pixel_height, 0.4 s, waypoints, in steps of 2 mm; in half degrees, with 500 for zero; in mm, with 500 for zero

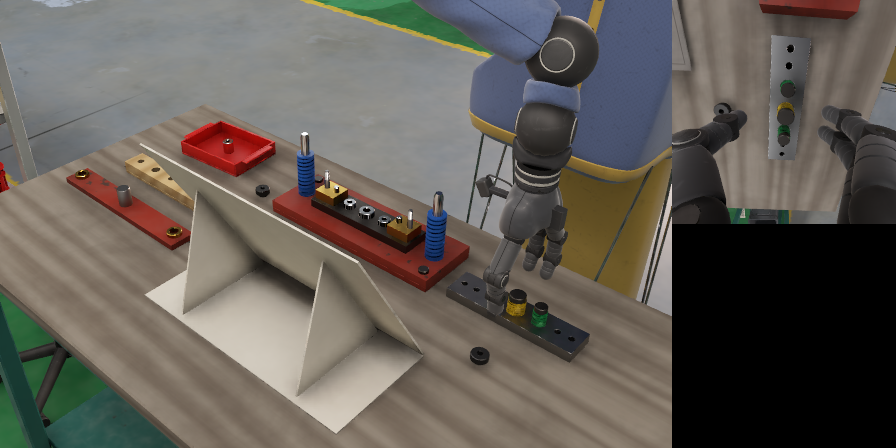R 266 728 873, 0 100 1, 67 0 74, 98, tips 0 -61 177, 15 59 178, -15 59 178. Camera 1651, -1 58 82, 100 1 0

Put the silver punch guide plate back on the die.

R517296448500500500473t500513500i500484500m500484500
